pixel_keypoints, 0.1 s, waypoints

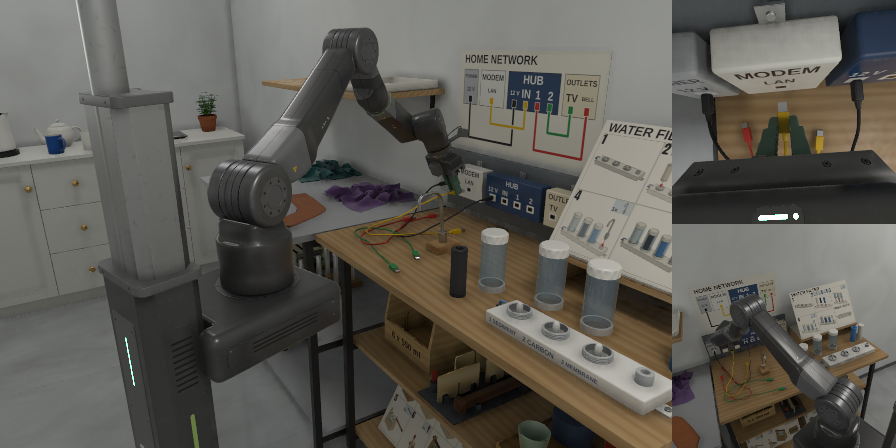R 352 -101 1586, 42 77 48, 47 28 -84, 14. Base. Camera 1344, -3 -94 -33

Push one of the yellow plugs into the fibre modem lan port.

R610396506621445502625447510 B500500500
